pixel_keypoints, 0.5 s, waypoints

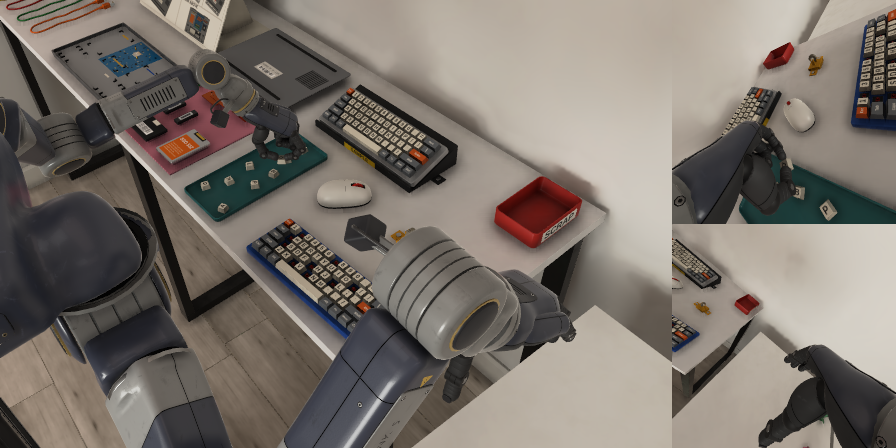R 152 125 645, 5 70 71, 74 -50 45, 96, tips 15 -12 123, 21 106 124, 4 106 125, -13 107 122, -28 104 102. L -108 -130 1344, 5 70 72, -100 2 6, 3, tips 18 -33 106, 19 -58 108, 6 -45 63, -10 -42 56, -22 -42 51. Base. Camera 920, -5 -70 -71

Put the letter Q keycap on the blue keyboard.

R671571500615745500690640500 L440359467444428472451435466t500494497i501507497m500500500r500500500l501501501
